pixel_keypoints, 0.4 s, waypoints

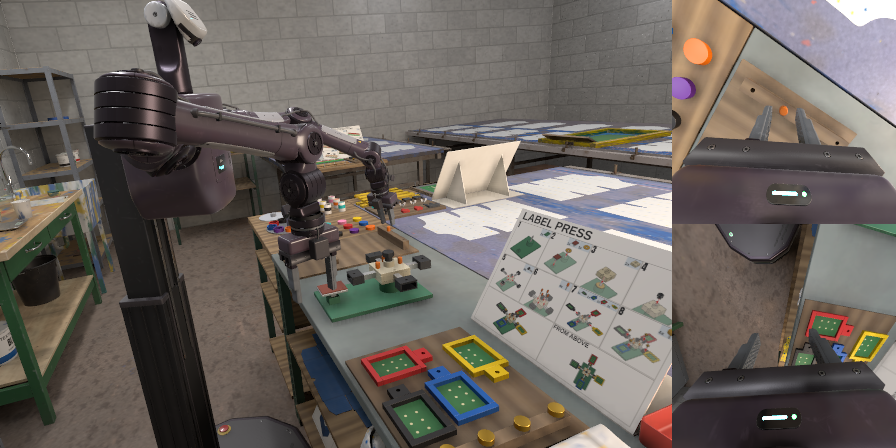R -42 129 836, 9 95 29, 81 -24 53, 70. L 201 -11 1651, 26 85 46, 74 13 -66, 34. Base. Camera 575, -9 -95 -29

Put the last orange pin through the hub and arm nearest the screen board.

R471510500 L544464504 B500500500
